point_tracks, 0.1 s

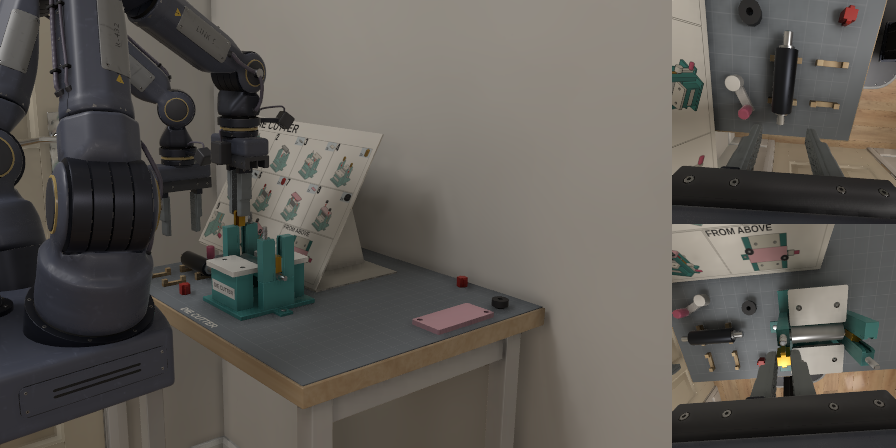R -162 -27 1275, -2 97 23, 62 19 -76, 15. L -293 5 1438, 0 97 23, -79 14 -60, 50. Base. Camera 422, 1 -97 -23
0: (237.9, 135.3, 1.248)
1: (233.2, 204.9, 1.289)
2: (244.1, 208.5, 1.262)
10: (177.4, 162.9, 1.411)
11: (163.2, 228.3, 1.417)
12: (196.7, 223.2, 1.459)
base: (0.000, 0.000, 0.000)

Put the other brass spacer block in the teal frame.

0: (238.4, 136.4, 1.247)
1: (236.1, 206.7, 1.283)
2: (242.4, 208.8, 1.267)
10: (177.4, 162.9, 1.411)
11: (163.2, 228.3, 1.417)
12: (196.6, 223.2, 1.459)
